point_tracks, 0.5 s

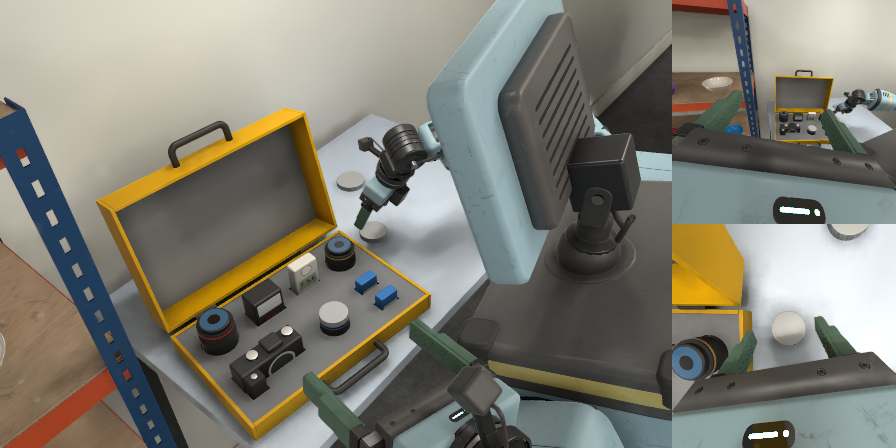R 78 -27 1400, -25 55 79, 59 -56 58, 82. L 31 122 584, -59 -41 70, 81 -30 50, 110. Base. Camera 961, -8 -76 -65
0: (389.2, 176.0, 1.305)
1: (357.7, 223.7, 1.371)
2: (384.4, 197.5, 1.430)
10: (468.4, 447.1, 0.500)
11: (424.3, 331.9, 0.616)
12: (309.7, 391.1, 0.551)
base: (0.000, 0.000, 0.000)

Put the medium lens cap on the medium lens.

0: (390.0, 185.4, 1.324)
1: (358.8, 231.8, 1.390)
2: (385.4, 205.8, 1.449)
10: (468.4, 447.6, 0.499)
11: (424.3, 332.2, 0.616)
12: (309.6, 391.4, 0.551)
